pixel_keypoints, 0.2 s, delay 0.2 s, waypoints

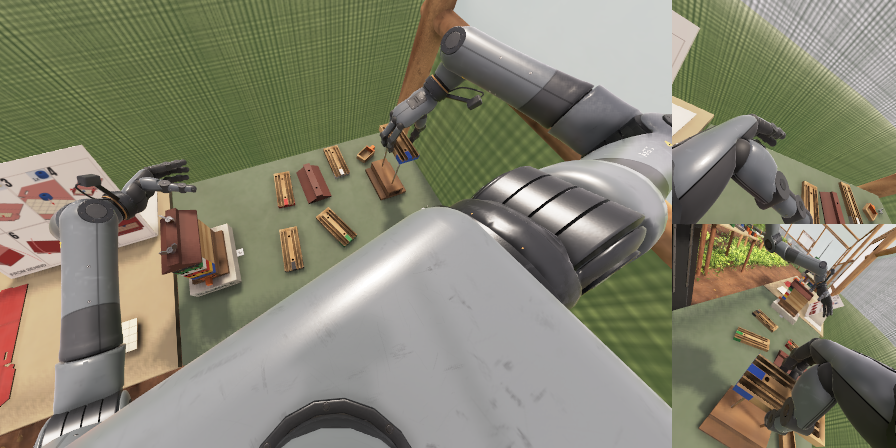R 185 -234 644, -2 42 91, -94 31 -16, 53, tips 17 11 124, 27 80 125, 6 80 125, -13 42 57. L -392 -123 586, 80 -24 55, 56 61 -56, 96, tips 17 13 122, 29 -106 123, 6 -107 125, -18 -107 121. Base. Camera 692, 0 -42 -91

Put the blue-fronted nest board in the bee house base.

R575327517571378511552385517t501513499i499492499m500493499r500498501 L290438501 B500500499
